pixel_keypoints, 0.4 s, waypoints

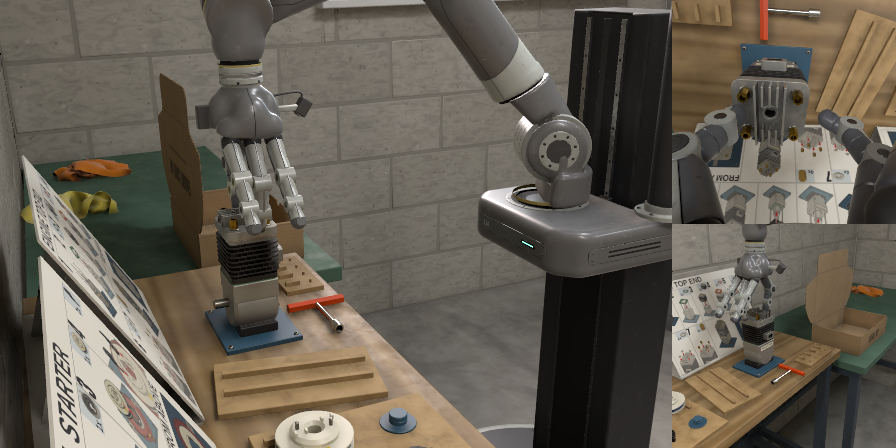R -125 -24 1041, 2 95 31, 39 28 -88, 75, tips 0 -51 176, 30 125 157, 0 48 178, -30 124 157. Base. Camera 1364, -2 -94 -33

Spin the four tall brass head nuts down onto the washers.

R431341539428448534447471541t500503500i500500500m500501500 B500500500
